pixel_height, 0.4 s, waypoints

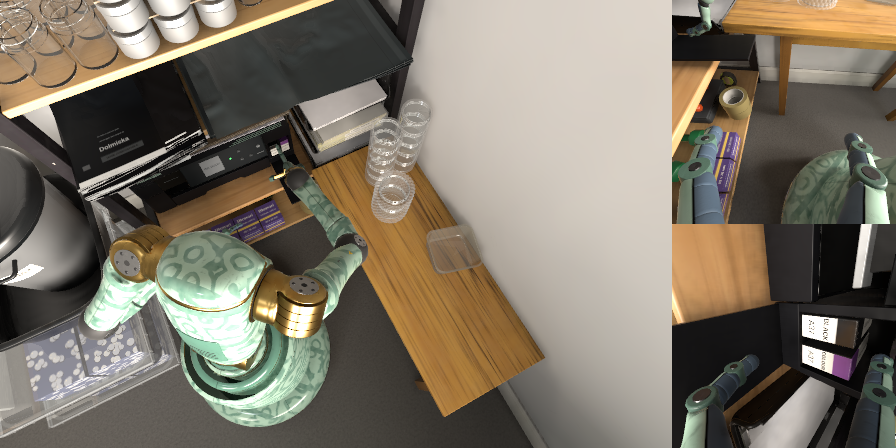R -166 1063 609, -34 66 67, -30 -75 59, 76, tips 0 -24 97, 0 63 89. L -262 1049 358, 73 58 37, 45 0 -89, 83, tips 0 50 96, 0 -49 97. Camera 1131, 0 93 36, 100 0 0

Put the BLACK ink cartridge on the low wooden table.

R274152056500500500499t500500500i500500500 L245238082
